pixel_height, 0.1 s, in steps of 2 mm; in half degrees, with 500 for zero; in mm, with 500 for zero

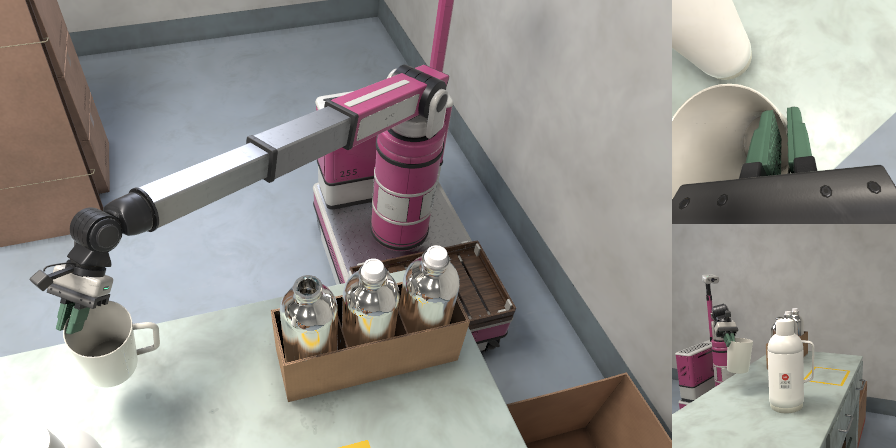R -490 934 594, -29 70 -65, -95 -11 31, 10. Camera 1997, 0 74 67, 100 0 0

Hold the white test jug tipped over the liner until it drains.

R052341511495500490490
